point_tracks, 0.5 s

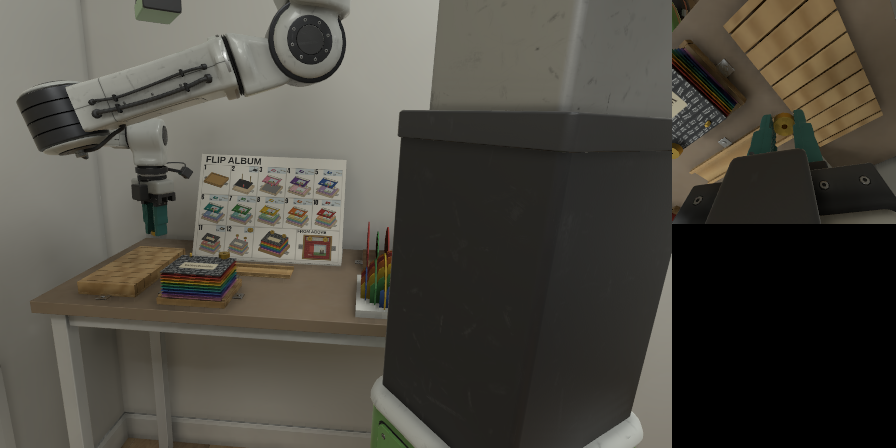R -436 13 997, -3 97 25, -87 -15 47, 24. Base. Camera 372, 4 -97 -25
0: (151.5, 179.1, 0.966)
1: (161.4, 229.7, 0.987)
2: (149.4, 226.8, 1.007)
base: (0.000, 0.000, 0.000)

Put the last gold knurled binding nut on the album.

0: (151.2, 179.2, 0.967)
1: (160.3, 229.6, 0.988)
2: (150.0, 227.2, 1.006)
base: (-0.029, -0.009, 0.000)
